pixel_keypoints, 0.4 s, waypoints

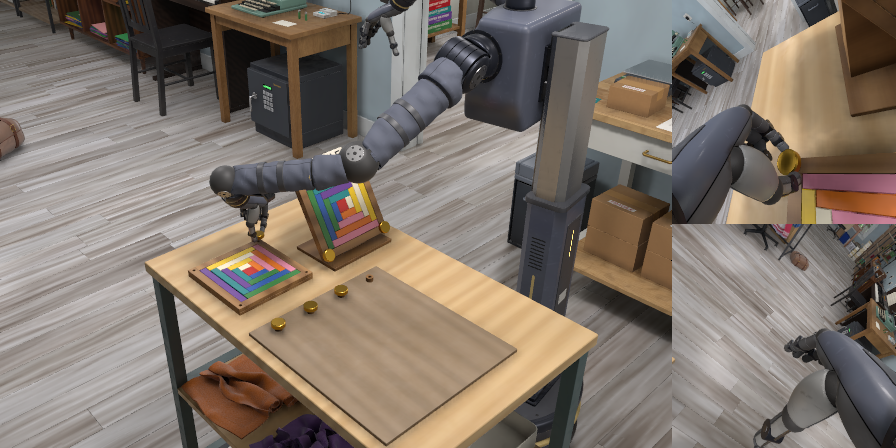R 119 -491 2021, 2 86 51, -76 -32 57, 96, tips 15 -12 123, 21 106 124, 4 106 125, -13 107 122, -28 104 102. L -198 22 1848, 2 86 51, -38 48 -79, 15, tips 15 -25 124, 15 -67 125, 7 -43 69, -10 -41 61, -21 -40 55. Base. Camera 992, -2 -86 -51

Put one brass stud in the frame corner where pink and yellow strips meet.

R542172500 L418453500420517503424511497t500489498i502511498m500499496r500499496l500498496 B500500500
